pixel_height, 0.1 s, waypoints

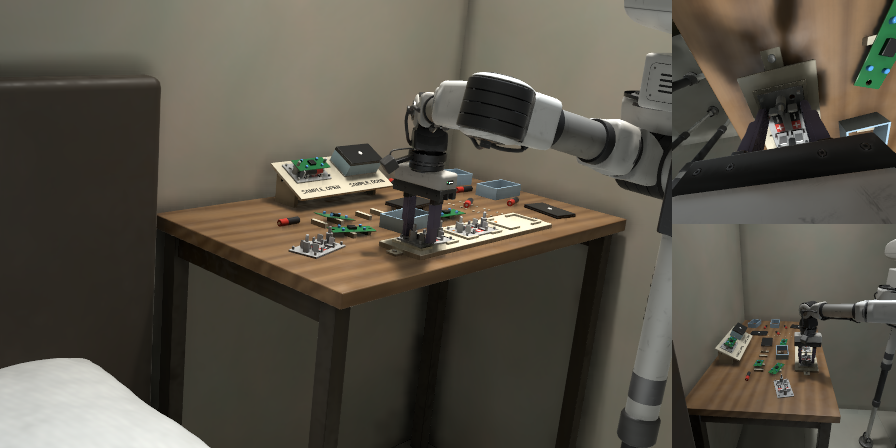R 192 449 1608, 1 100 -1, -70 1 71, 45. Base. Camera 480, 2 27 96, 100 -9 0

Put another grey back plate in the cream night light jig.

R419231033500500500494
